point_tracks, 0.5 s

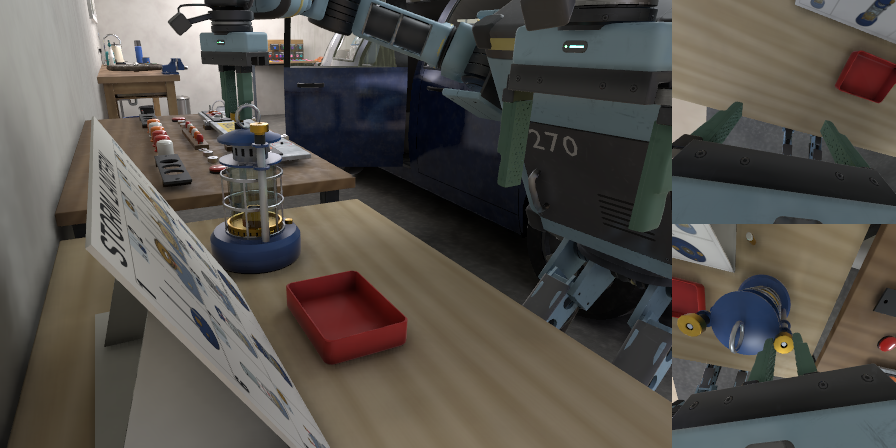R -162 -187 785, 0 93 37, -78 -23 58, 25. L 186 -27 376, 0 93 36, -48 -32 82, 110. Base. Camera 349, 0 -93 -36
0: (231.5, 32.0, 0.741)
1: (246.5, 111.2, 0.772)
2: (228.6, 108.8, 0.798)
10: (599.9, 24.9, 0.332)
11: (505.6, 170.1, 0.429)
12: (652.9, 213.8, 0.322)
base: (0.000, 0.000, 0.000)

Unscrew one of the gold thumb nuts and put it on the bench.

0: (231.3, 32.6, 0.741)
1: (243.5, 110.2, 0.789)
2: (231.7, 111.1, 0.781)
10: (599.5, 24.6, 0.332)
11: (505.2, 169.9, 0.429)
12: (652.6, 213.7, 0.322)
